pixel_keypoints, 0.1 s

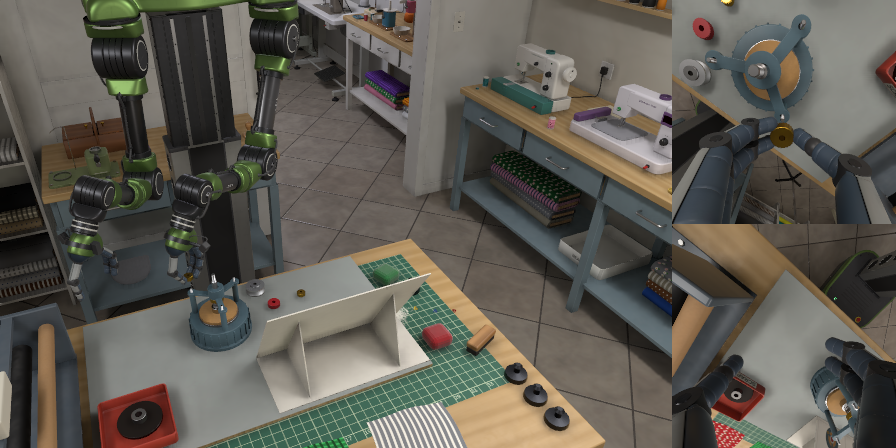R -608 147 1414, 0 83 56, 38 -52 77, 90, tips 0 -54 146, 12 53 146, -12 53 147. L -393 136 1481, 1 84 55, -50 48 -72, 16, tips 0 17 145, 12 -16 146, -12 -16 146. Base. Camera 1971, 0 -83 -55

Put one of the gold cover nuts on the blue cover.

R249528500244606498277565502t500500500i500500500m500500500 L345521501349580505355574497t500490497i500507497m500509497 B500500500
